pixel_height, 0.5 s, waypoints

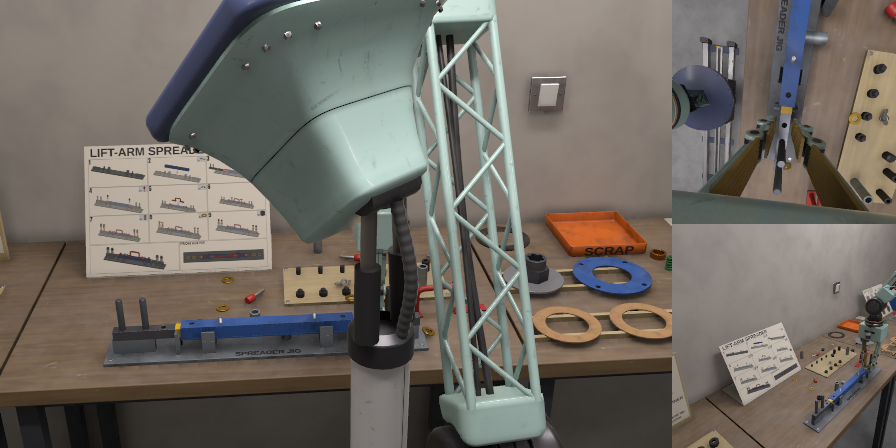R 69 811 1324, 0 100 0, -8 0 100, 32. Base. Camera 869, 0 42 91, 100 0 0

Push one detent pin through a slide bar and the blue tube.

R338280110501564505504 B500500500
